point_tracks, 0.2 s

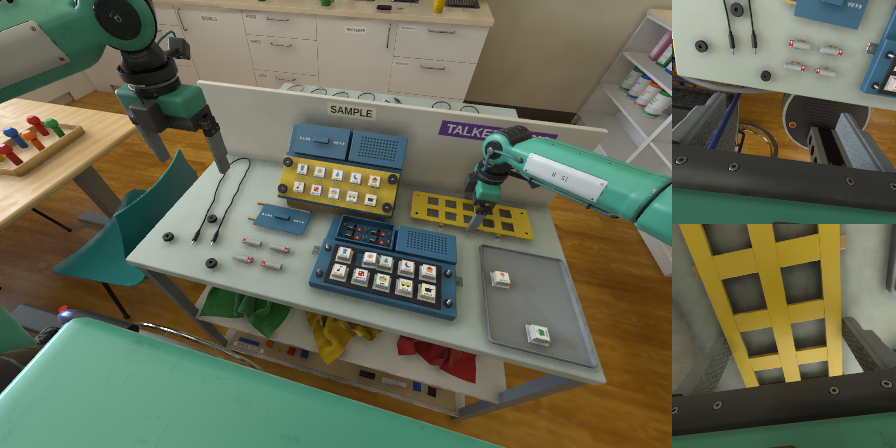R 365 -33 743, 0 65 76, -26 73 -63, 110. L -250 -112 474, 0 65 76, 97 20 -17, 110. Base. Camera 565, 0 -65 -76
0: (488.3, 176.4, 0.652)
1: (468.1, 194.8, 0.784)
2: (470.5, 228.6, 0.702)
10: (156.7, 87.3, 0.383)
11: (224.6, 164.4, 0.463)
12: (158.9, 152.7, 0.485)
base: (0.000, 0.000, 0.000)

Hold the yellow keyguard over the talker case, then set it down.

0: (488.0, 176.3, 0.652)
1: (467.9, 194.8, 0.784)
2: (470.3, 228.5, 0.702)
10: (156.7, 87.3, 0.383)
11: (224.7, 164.4, 0.463)
12: (158.9, 152.7, 0.485)
